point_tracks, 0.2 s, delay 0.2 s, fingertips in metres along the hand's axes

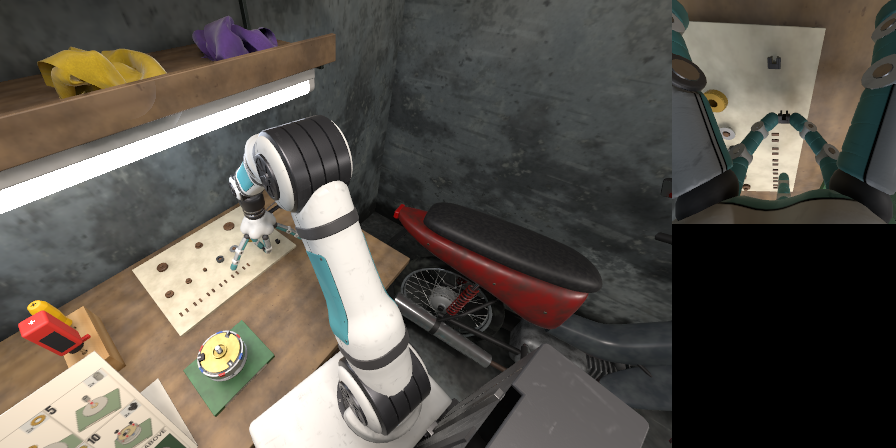R -231 73 875, 0 70 72, -5 72 -70, 151, tips 0 -118 127, 112 -36 129, 9 11 148, -69 95 130, -13 -5 148. Base. Camera 731, 0 -70 -71
0: (256.3, 219.4, 0.789)
1: (269.7, 226.5, 0.935)
2: (257.4, 267.2, 0.816)
3 thumb: (0.000, -0.118, 0.127)
4 index: (0.112, -0.036, 0.129)
5 middle: (0.009, 0.011, 0.148)
6 ring: (-0.069, 0.095, 0.130)
7 little: (-0.013, -0.005, 0.148)
base: (0.000, 0.000, 0.000)

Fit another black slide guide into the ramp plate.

0: (240.0, 236.5, 0.691)
1: (253.0, 242.0, 0.835)
2: (247.4, 289.7, 0.718)
3 thumb: (0.000, -0.119, 0.127)
4 index: (0.111, -0.036, 0.130)
5 middle: (0.006, 0.009, 0.147)
6 ring: (-0.069, 0.094, 0.130)
7 little: (-0.011, -0.004, 0.147)
